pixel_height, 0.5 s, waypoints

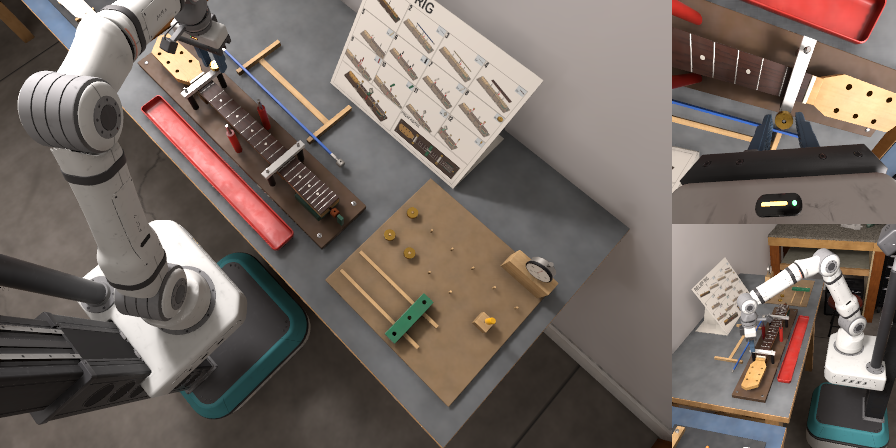R -303 799 660, 0 100 0, -91 0 41, 32. Camera 891, -2 95 31, 100 2 0

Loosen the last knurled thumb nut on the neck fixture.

R214063092500634500500
